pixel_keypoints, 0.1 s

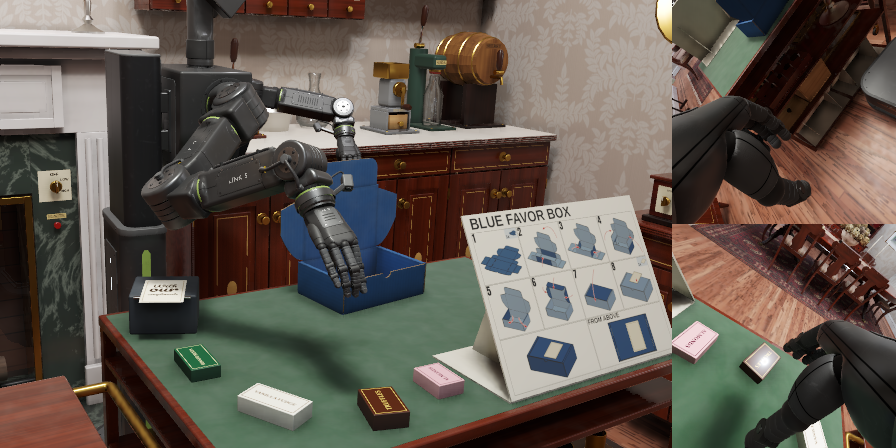R 15 87 1181, 11 96 27, 44 20 -88, 81, tips 13 -10 103, 18 88 105, 3 89 105, -11 90 102, -23 88 86. L 21 -142 2244, -5 95 30, -26 -31 92, 45, tips 12 -11 104, 18 -68 105, 3 -69 106, -11 -68 102, -23 -70 92. Base. Camera 556, 4 -97 -26

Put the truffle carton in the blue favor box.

R513514477508611478534641474t500500500i500501499m500500500r500500500l500500500 L508368500503423502509433498t500500500i500501500m500499500r500500500l500500500 B500500500
